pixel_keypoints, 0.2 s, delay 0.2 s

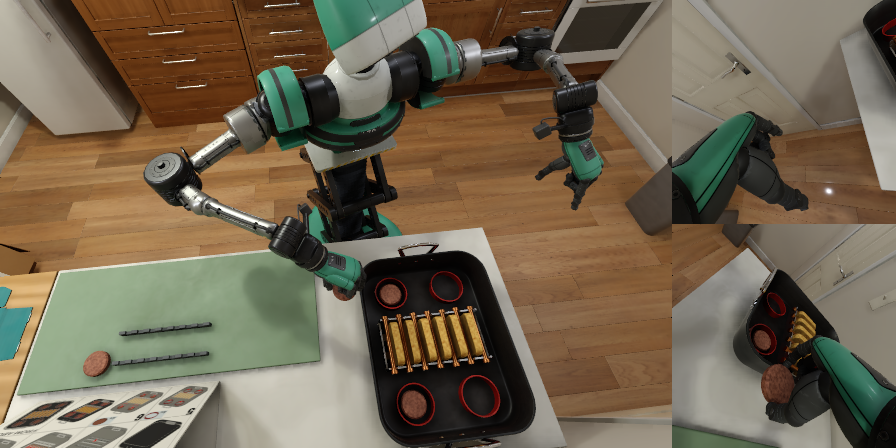R 20 147 754, 3 67 74, 100 2 -6, 35, tips 15 13 125, 15 81 126, 6 43 67, -10 41 61, -22 40 55. L 543 -82 784, 2 51 86, -53 -72 45, 63, tips 15 7 124, 15 -100 126, 6 -43 74, -10 -41 66, -21 -39 59. Base. Camera 846, -2 -51 -86

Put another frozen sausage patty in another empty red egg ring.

R556537502545586498561581505t500505500i501496500m500500501r500500500l500500500 L751398501706433498732464503t500500500i500500500m500500500r500500500l501500500 B500500500
